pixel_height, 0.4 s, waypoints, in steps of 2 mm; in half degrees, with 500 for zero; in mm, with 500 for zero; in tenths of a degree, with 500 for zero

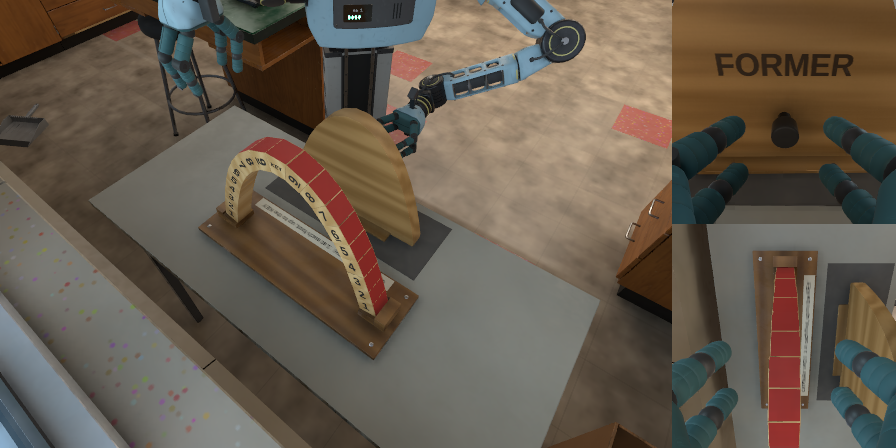R -205 339 571, 1 100 -1, 61 1 79, 68, tips 18 -42 131, 19 42 131, -19 42 131, -19 -41 131. L 120 643 742, -61 17 -78, -79 0 62, 51, tips 19 34 131, 19 -33 131, -19 -33 131, -19 33 131. Base. Camera 1520, -1 79 61, 100 1 0

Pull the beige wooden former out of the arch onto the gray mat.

done
